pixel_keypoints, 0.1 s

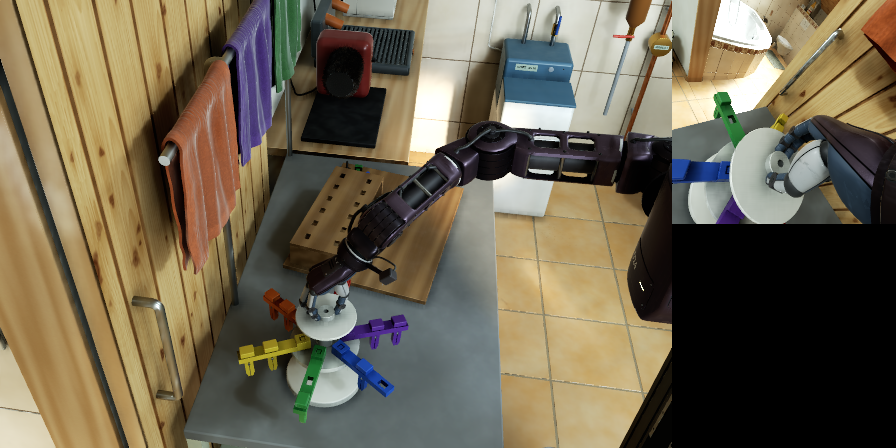R -18 158 1217, -2 76 65, -97 14 -19, 25, tips 13 20 104, 20 57 105, 5 58 105, -9 36 47, -18 35 43. Base. Camera 1093, 2 -76 -65

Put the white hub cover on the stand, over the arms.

R489560502496629501480633503t501516496i499492498m500492497r500500500l500500500 B500500500
